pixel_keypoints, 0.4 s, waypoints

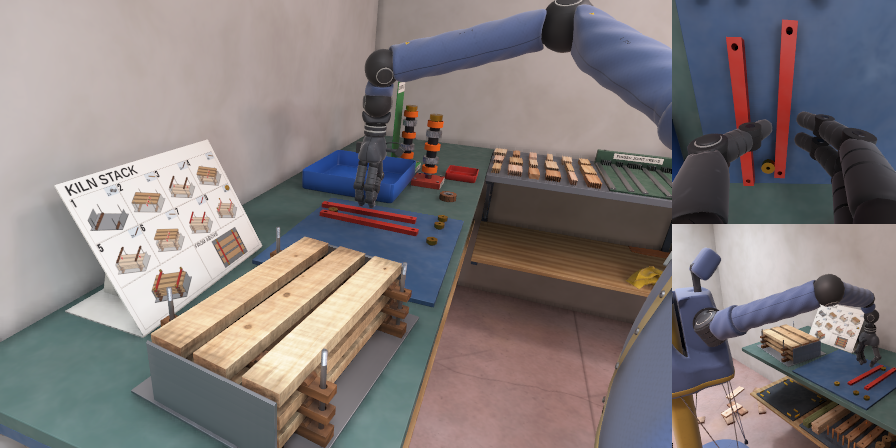R 97 -77 1287, -5 92 38, -40 33 -85, 31, tips 0 -27 177, 15 26 178, -15 26 178. Base. Camera 1372, 5 -92 -39

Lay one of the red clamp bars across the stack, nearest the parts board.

R534430520534485522527494517t500499500i500500500m500500500 B500500500
